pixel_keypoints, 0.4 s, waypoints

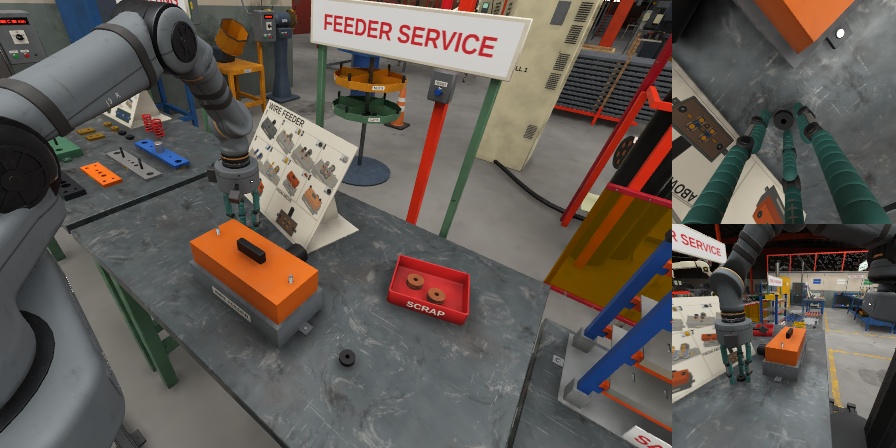R -247 14 872, -6 80 60, -62 44 -65, 42. Base. Camera 1385, 7 -80 -60

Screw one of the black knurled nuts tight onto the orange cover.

R404451500415502492404512508 B500500500
